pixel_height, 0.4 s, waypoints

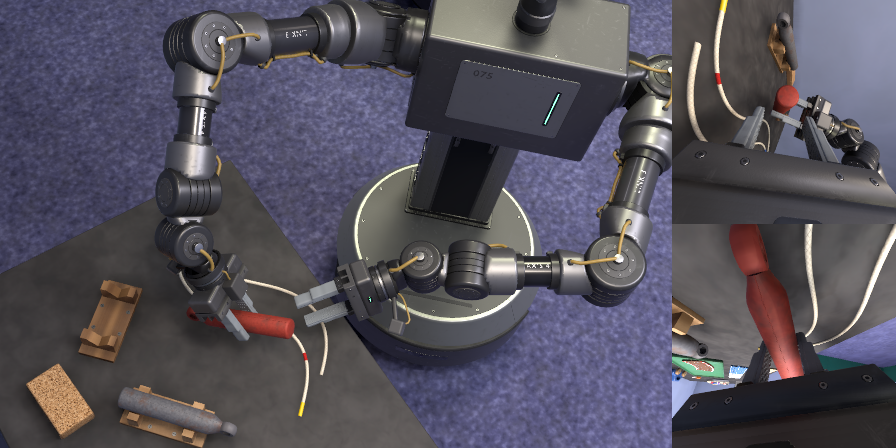R -36 1461 637, 49 81 -32, 34 16 93, 35. L 67 1421 649, -92 27 -29, -31 -95 10, 54. Camera 1524, 7 86 50, 100 -8 0

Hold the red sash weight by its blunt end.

R245321067500500500465 L263325081499500499500
